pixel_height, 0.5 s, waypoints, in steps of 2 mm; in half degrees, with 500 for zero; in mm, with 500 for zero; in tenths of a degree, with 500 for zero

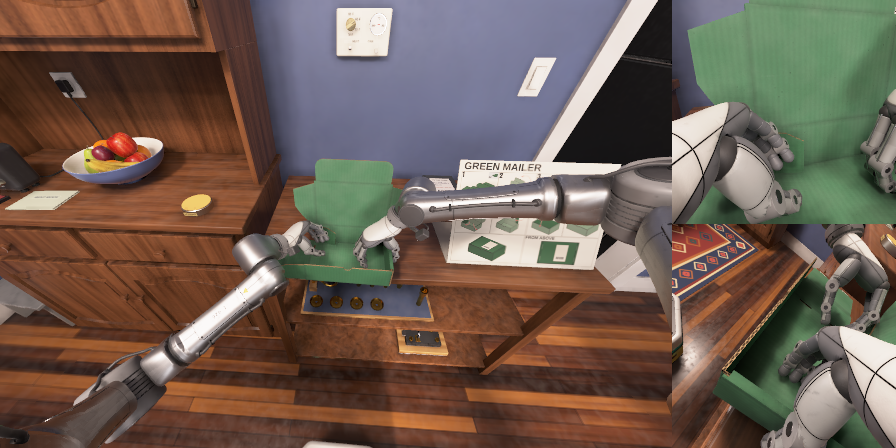R 125 540 445, 20 98 -1, -98 20 7, 67, tips 12 8 134, 24 91 135, 6 93 135, -12 94 131. L -41 528 498, 63 76 18, -6 28 -96, 31, tips 15 -27 134, 25 -75 136, 7 -74 135, -12 -75 131. Base. Camera 1366, 0 66 75, 100 0 0

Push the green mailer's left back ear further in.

R379264405500500495506t500501500i499510500m501506501r500500500 L307250420497500499501t500500500i501501499m500499500 B500500500
